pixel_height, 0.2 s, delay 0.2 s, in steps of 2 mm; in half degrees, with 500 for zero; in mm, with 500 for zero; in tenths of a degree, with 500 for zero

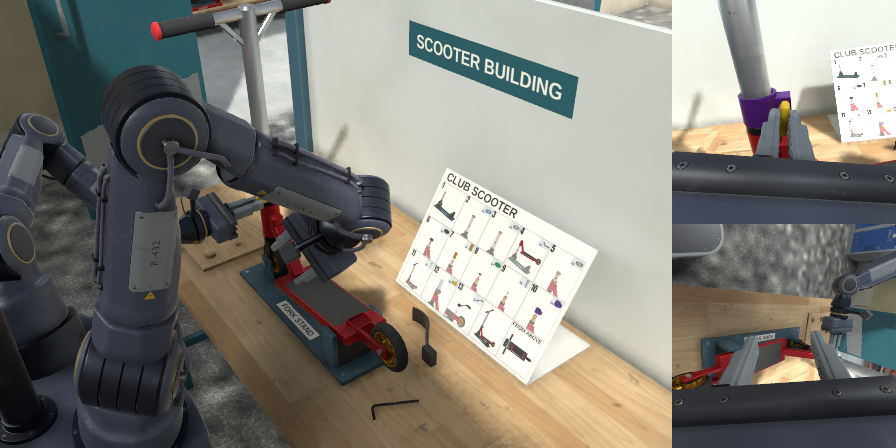R -102 616 855, -53 71 47, -53 -71 47, 54. L -214 750 1263, 83 0 55, 54 21 -81, 8. Base. Camera 1723, -3 54 84, 100 5 0

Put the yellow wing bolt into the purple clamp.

R290260553 L255202487583501556492 B500500500
